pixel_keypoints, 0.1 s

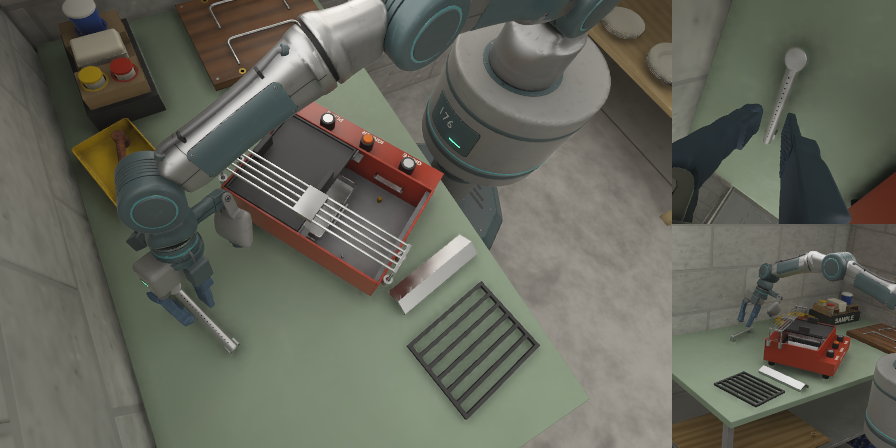R -224 129 632, -1 67 74, 60 -59 54, 28. Base. Camera 714, 7 -39 -92

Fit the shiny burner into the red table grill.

R343549518352626516375598515 B500500500
